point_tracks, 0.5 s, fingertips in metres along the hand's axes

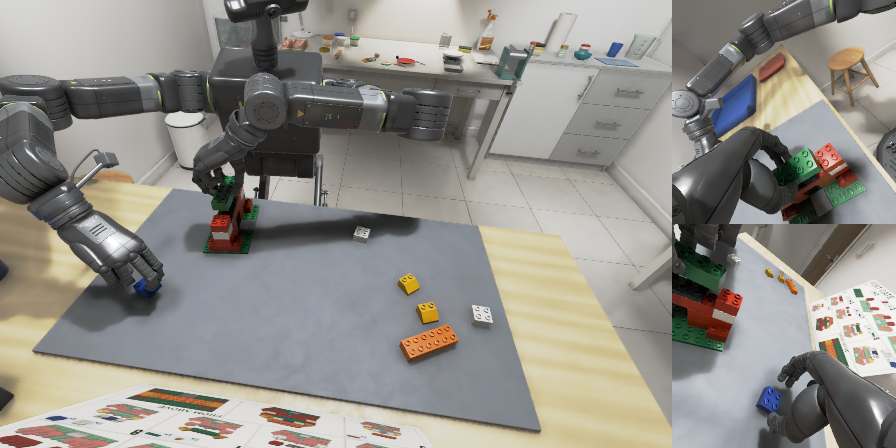R -355 93 567, -5 74 68, 92 30 -26, 44, tips 15 17 124, 24 76 125, 6 76 125, -10 40 66, -21 39 59. L -233 -74 657, -6 73 68, 100 3 6, 27, tips 15 -26 124, 24 -67 125, 7 -68 125, -10 -43 56, -22 -42 51. Base. Camera 525, 5 -74 -68
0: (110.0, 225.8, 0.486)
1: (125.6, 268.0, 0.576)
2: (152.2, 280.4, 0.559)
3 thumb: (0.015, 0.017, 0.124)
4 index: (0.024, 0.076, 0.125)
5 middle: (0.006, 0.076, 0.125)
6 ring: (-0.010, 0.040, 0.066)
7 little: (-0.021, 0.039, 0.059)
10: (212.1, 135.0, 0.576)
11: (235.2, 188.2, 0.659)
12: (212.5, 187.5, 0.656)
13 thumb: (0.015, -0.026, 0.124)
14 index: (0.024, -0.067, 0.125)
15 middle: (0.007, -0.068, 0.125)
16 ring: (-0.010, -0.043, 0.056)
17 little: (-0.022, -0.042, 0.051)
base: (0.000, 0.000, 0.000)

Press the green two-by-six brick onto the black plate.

0: (117.5, 236.6, 0.503)
1: (133.8, 277.1, 0.591)
2: (155.1, 287.1, 0.577)
3 thumb: (0.015, 0.025, 0.125)
4 index: (0.024, 0.068, 0.126)
5 middle: (0.006, 0.071, 0.125)
10: (213.2, 138.4, 0.588)
11: (232.1, 191.9, 0.665)
12: (216.7, 191.8, 0.663)
13 thumb: (0.017, -0.041, 0.120)
14 index: (0.023, -0.059, 0.123)
15 middle: (0.006, -0.062, 0.123)
16 ring: (-0.010, -0.044, 0.056)
17 little: (-0.021, -0.042, 0.051)
